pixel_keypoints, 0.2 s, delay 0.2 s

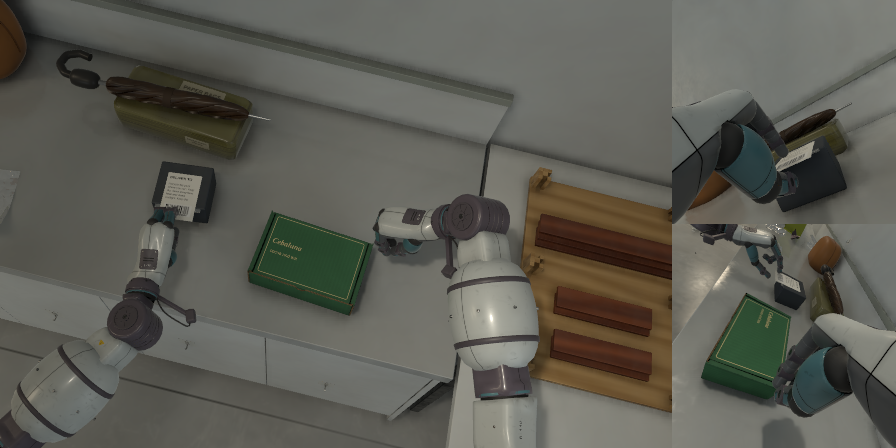R 116 50 1294, -9 42 90, -88 -45 12, 0, tips 21 50 152, 30 64 155, 6 63 154. L -353 -1 1355, 2 -41 91, -5 91 41, 12, tips 21 -35 153, 23 -81 155, 8 -54 93. Base. Camera 1342, 9 -42 -90

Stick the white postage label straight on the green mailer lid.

R565499501559539501550532501t501501500i500497499m500500500 L325518513341491511340475513t500500500i500500500m500500501
